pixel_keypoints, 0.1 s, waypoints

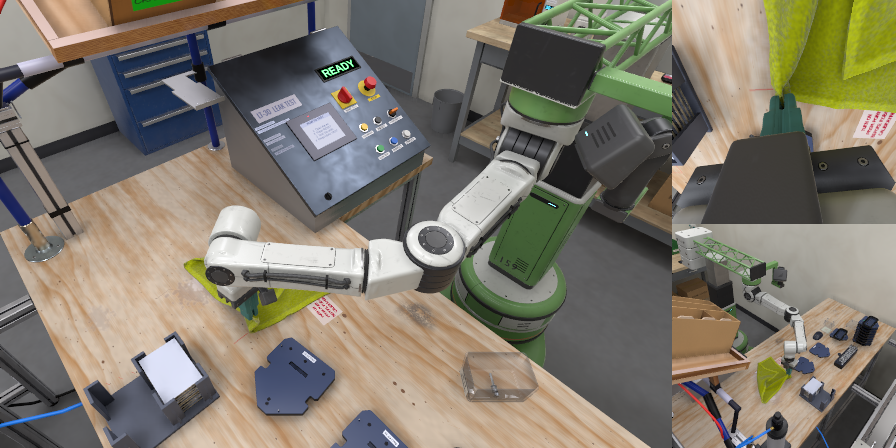R -182 181 842, -4 75 66, 62 -50 60, 3. Camera 1701, 1 -72 -70

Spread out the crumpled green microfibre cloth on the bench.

R386591486388651489400638491
